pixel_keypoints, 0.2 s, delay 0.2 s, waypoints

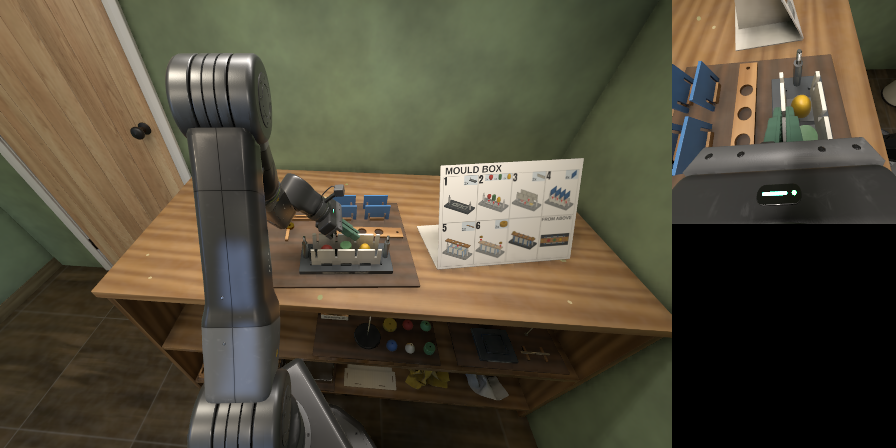R 54 31 789, 73 51 46, 1 66 -75, 5. Base. Head -34 42. Camera 1489, 0 -74 -67

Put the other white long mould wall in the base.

R486484504517513498517519506 B500500500
